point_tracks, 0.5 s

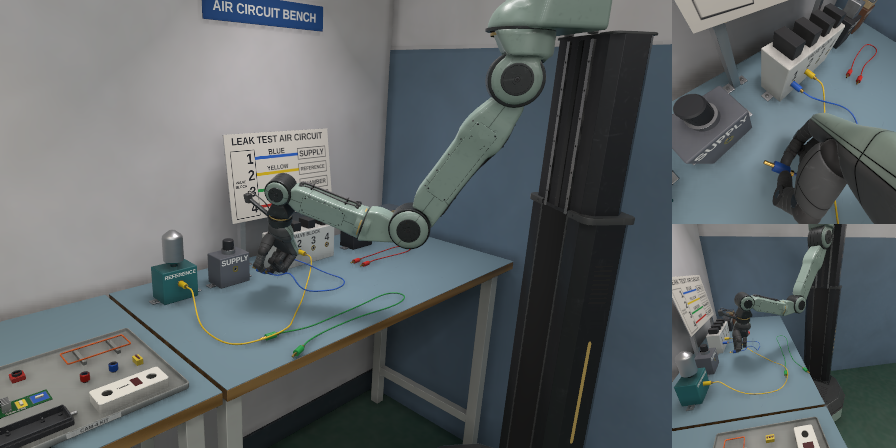R -203 141 1424, -45 89 -4, 45 26 85, 0, tips 20 40 128, 25 65 130, 8 54 76, -13 52 68. Base. Camera 1413, 3 -96 -28
0: (281.4, 235.2, 1.429)
1: (259.8, 273.0, 1.416)
2: (264.0, 274.3, 1.433)
3: (0.020, 0.040, 0.128)
4: (0.025, 0.065, 0.130)
5: (0.008, 0.054, 0.076)
6: (-0.013, 0.052, 0.068)
base: (0.000, 0.000, 0.000)

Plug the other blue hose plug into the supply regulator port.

0: (272.6, 239.7, 1.429)
1: (248.6, 276.1, 1.419)
2: (253.2, 277.7, 1.435)
3: (0.028, 0.068, 0.111)
4: (0.031, 0.037, 0.108)
5: (0.008, 0.053, 0.076)
